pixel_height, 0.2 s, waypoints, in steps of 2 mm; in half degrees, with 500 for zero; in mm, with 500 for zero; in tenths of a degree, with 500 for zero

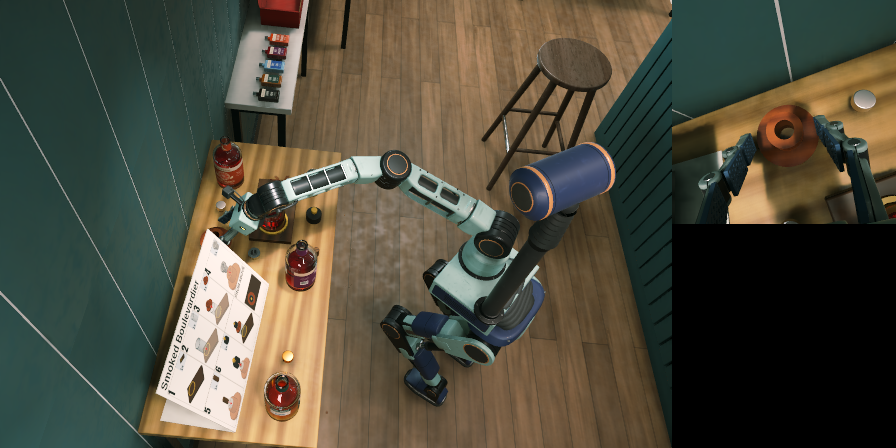R -235 1407 869, -57 81 10, 17 0 98, 78. Base. Camera 2330, 6 84 54, 100 -7 0

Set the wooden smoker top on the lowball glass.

R217233451500500500500 B500500500
